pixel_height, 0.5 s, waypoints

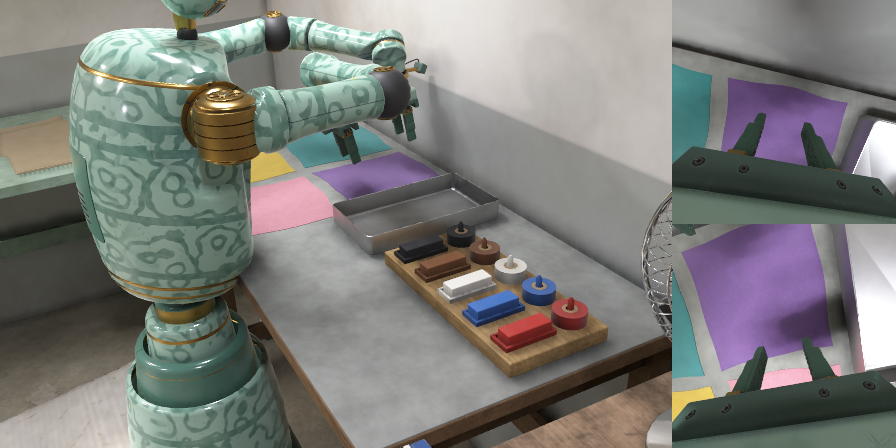R -13 594 1519, 23 97 9, 40 -1 -92, 49. L 124 589 1628, 16 99 6, 41 -1 -91, 51. Base. Camera 689, -3 45 89, 100 8 0

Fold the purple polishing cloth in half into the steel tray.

R348164055501500500500 L411146060500500500500 B500500500
